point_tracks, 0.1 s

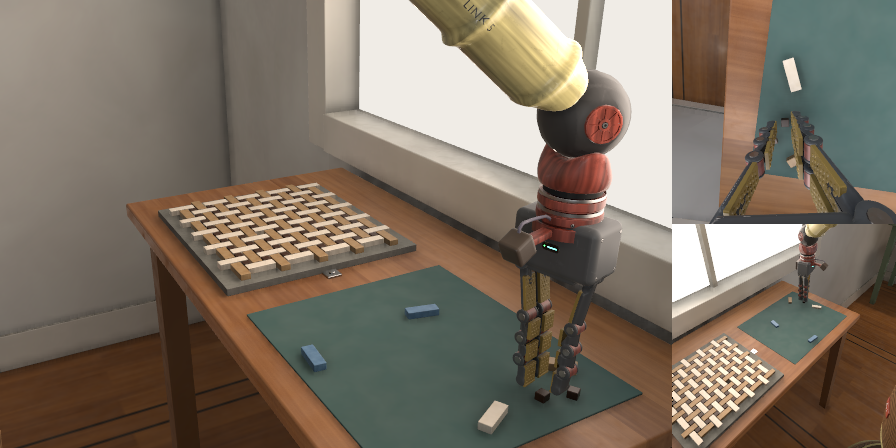R 227 156 756, -1 93 37, -66 -29 69, 21. Camera 469, 0 -93 -38
0: (560.5, 266.9, 0.711)
1: (563.1, 376.2, 0.742)
2: (530.2, 359.9, 0.770)

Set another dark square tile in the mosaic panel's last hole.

0: (559.2, 268.6, 0.712)
1: (562.7, 377.7, 0.742)
2: (529.8, 361.6, 0.771)
